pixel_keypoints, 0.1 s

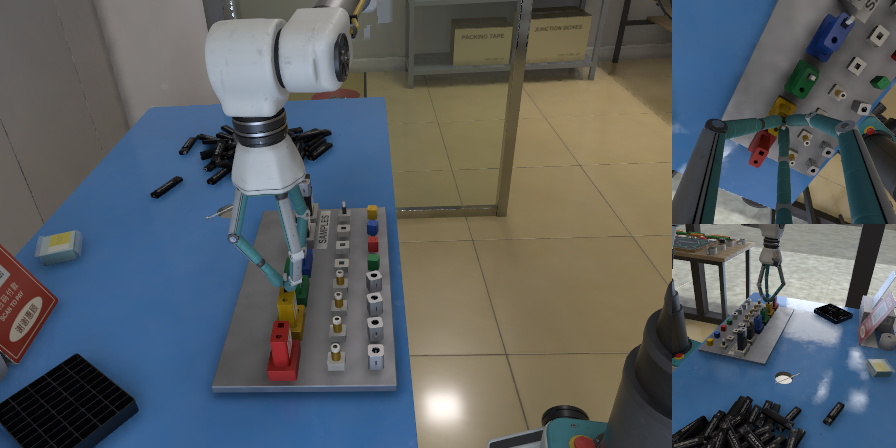R -66 73 724, 8 84 53, 100 -6 -7, 5, tips 0 -9 199, 8 4 199, -7 4 200. Base. Camera 538, -6 -84 -54

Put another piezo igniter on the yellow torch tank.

R438472507444587506458587507t500504499i494497498m505497498 B500500500
